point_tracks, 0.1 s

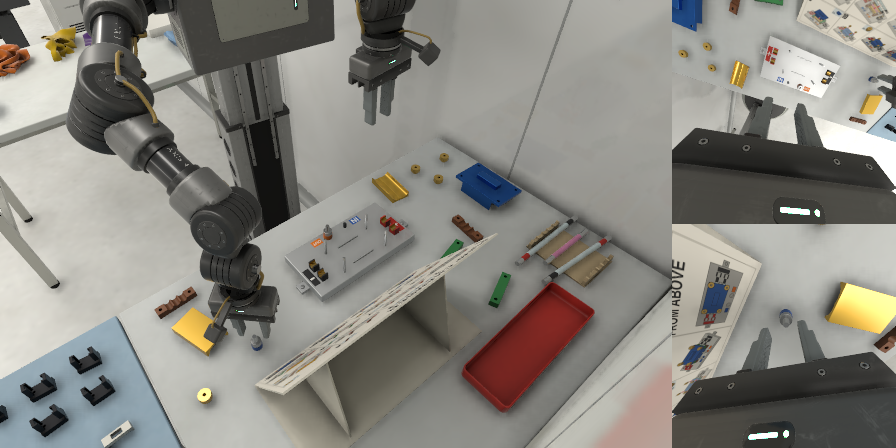R -156 201 819, 3 68 73, -99 -7 10, 38. L 78 -206 796, 2 68 73, -71 53 -47, 32. Base. Camera 797, -2 -68 -73
0: (241.2, 293.5, 0.731)
1: (267.7, 330.1, 0.816)
2: (238.2, 327.3, 0.822)
10: (380.6, 48.3, 0.709)
11: (367.6, 117.5, 0.784)
12: (386.1, 106.2, 0.808)
base: (0.000, 0.000, 0.000)

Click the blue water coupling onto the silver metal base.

0: (241.1, 293.5, 0.730)
1: (267.7, 330.1, 0.816)
2: (238.2, 327.3, 0.821)
10: (411.6, 43.8, 0.717)
11: (396.0, 112.8, 0.793)
12: (413.0, 101.5, 0.817)
